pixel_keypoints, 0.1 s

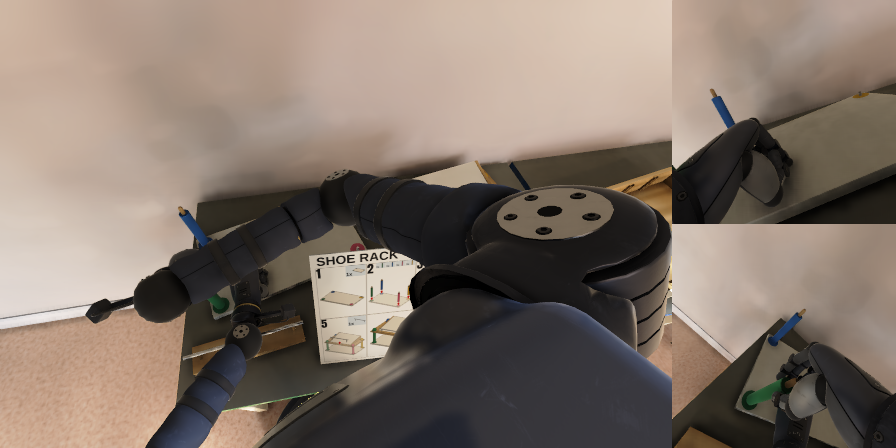R -295 128 638, -1 54 84, -32 -80 51, 16, tips 15 31 124, 21 61 125, 4 61 125, -13 56 122, -27 57 110. L -193 133 798, 11 -2 99, 39 92 -2, 0, tips 21 -44 80, 17 -47 124, 6 -43 74, -10 -40 66, -22 -38 60. Base. Head -40 56. Camera 767, 0 -55 -83

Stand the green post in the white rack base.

R340548507365594509364576503t500499500i500501500m500501500r500501500l500501500 L411590518429582515426572516t501499501i504519491m500500500r500501500l500500500 B500500500
